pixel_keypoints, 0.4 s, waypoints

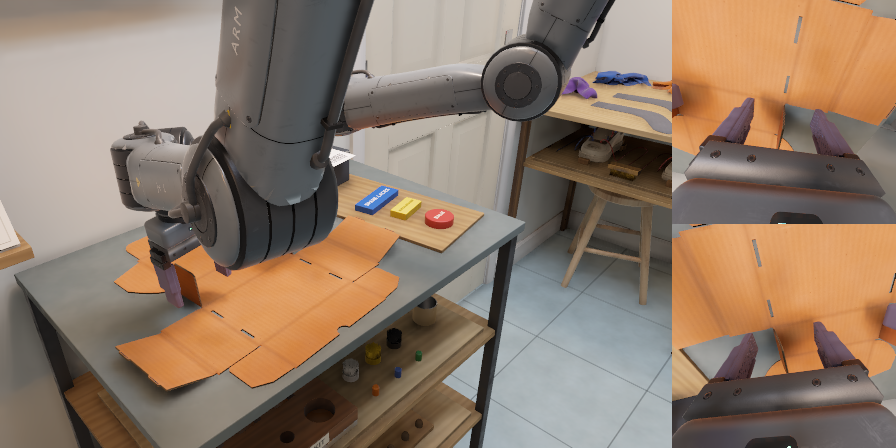R -84 15 947, -5 91 42, -65 28 -70, 80. L -206 86 822, 7 84 54, -65 45 -61, 80. Base. Camera 522, -2 -88 -48

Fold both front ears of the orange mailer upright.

R511436440527521449489554448 L388533397371672394427616405 B500500500
